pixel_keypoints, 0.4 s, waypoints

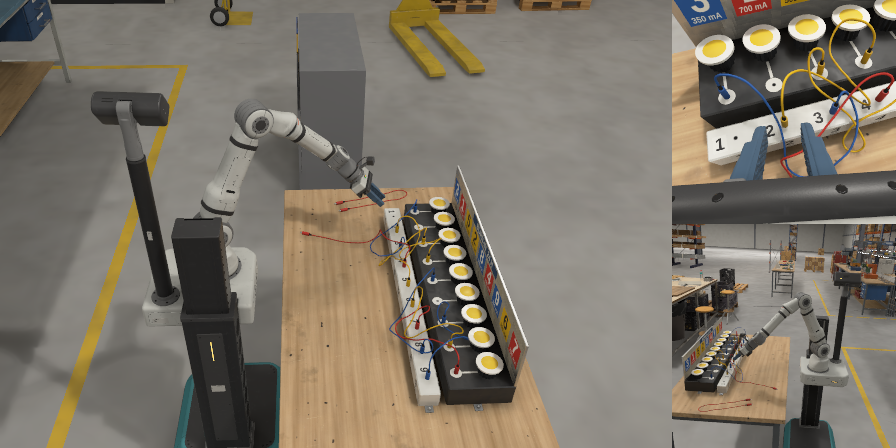R 159 -87 2200, 70 62 35, -14 60 -78, 33. Base. Camera 1480, 1 -79 -62

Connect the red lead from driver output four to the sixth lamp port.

R520429500544456500543468500 B560499505
